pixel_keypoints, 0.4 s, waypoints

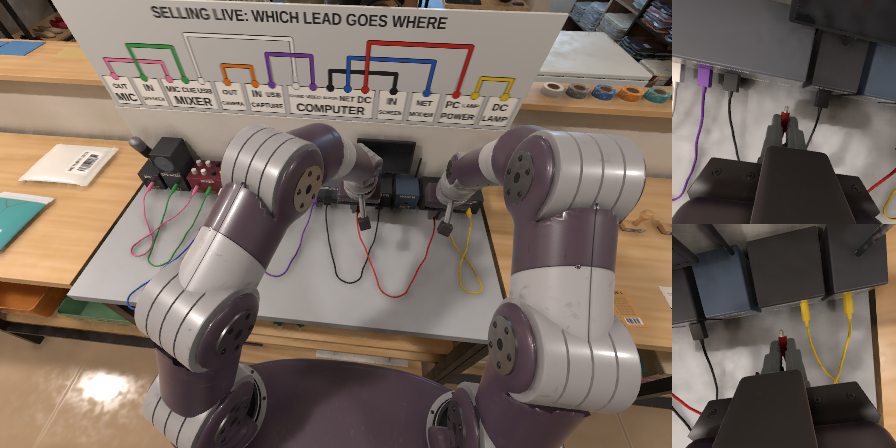R 253 -27 768, 4 32 95, 99 8 -7, 10. L 58 -44 781, 4 30 95, 99 8 -7, 10. Base. Camera 652, 0 -61 -79

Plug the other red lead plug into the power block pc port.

R607455551590482543597483544 L519448548523475542515474541 B500500500
